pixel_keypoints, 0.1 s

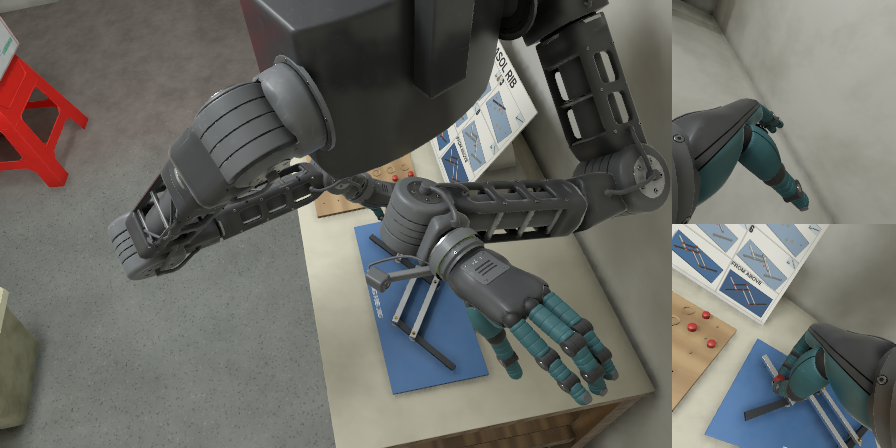R 120 -14 1164, 12 58 81, 99 -14 -4, 3, tips 15 33 124, 16 58 126, 7 44 67, -10 41 60. L 207 152 531, 53 85 1, -21 12 97, 96, tips 15 12 123, 21 -106 124, 4 -106 125, -13 -107 122. Base. Camera 1048, -11 -56 -82

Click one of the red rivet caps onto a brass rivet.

R564450496562502496569501496t501506498i502493498m500500500r500500500
